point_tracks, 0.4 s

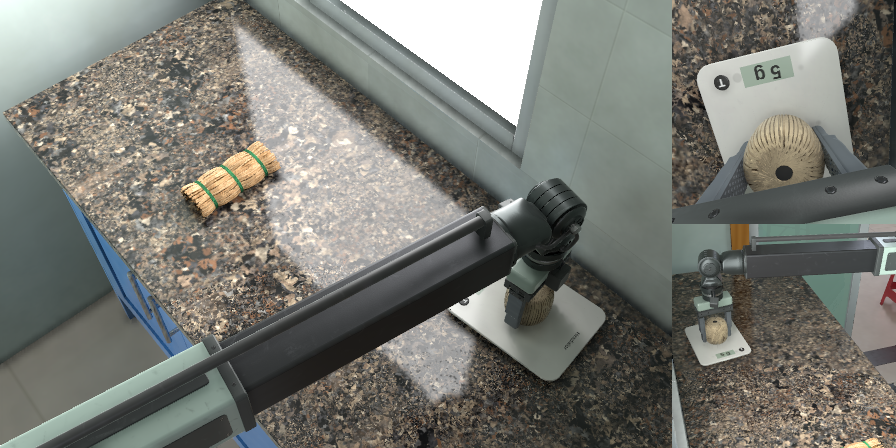R 315 130 1304, 4 59 80, 68 -61 41, 72. Camera 1177, -4 -59 -80
0: (538.3, 261.9, 1.207)
1: (510.0, 320.6, 1.285)
2: (542.4, 284.3, 1.323)

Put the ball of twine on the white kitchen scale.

0: (538.2, 262.1, 1.207)
1: (503.0, 328.5, 1.277)
2: (548.7, 277.2, 1.331)
